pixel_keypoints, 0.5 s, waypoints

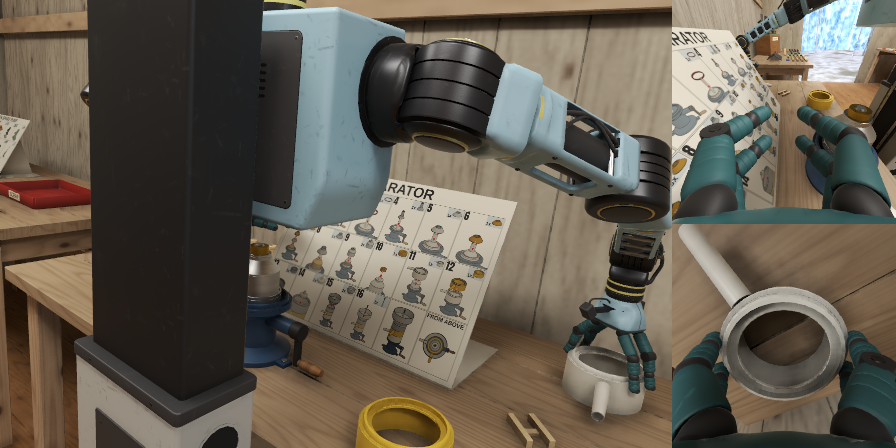R 495 258 928, -9 97 23, -37 -25 89, 112, tips 19 -70 128, 19 71 128, -19 70 129, -19 -71 128. L -117 -15 1089, 75 38 -55, -62 12 -77, 26, tips 19 21 131, 19 -21 131, -19 -21 131, -19 21 131. Base. Camera 473, 9 -97 -22

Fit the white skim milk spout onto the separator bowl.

R784598493798717493743668493t500527506i500454507m500458506r500543507 L406457508430496511444492504t500500500i500501500m500500500r500500500 B500500500
